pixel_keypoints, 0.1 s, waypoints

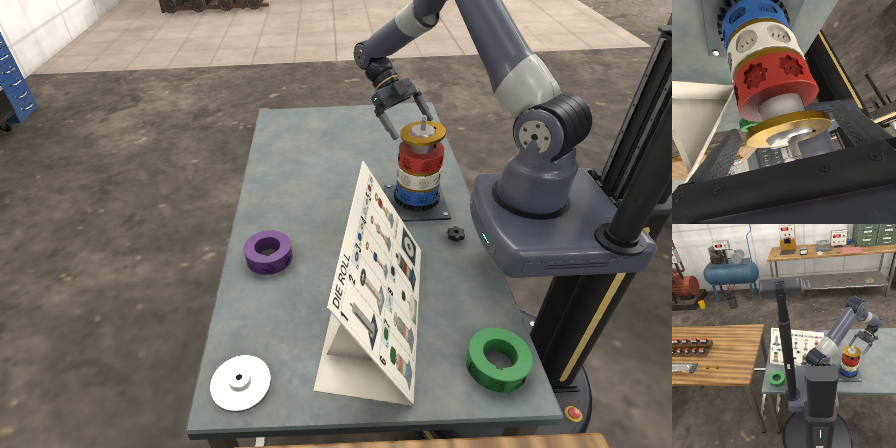R 201 -260 1186, 50 87 -1, 81 -46 36, 110. Base. Camera 815, -4 -76 -65

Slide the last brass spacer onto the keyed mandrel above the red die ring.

R552295500 B500501500
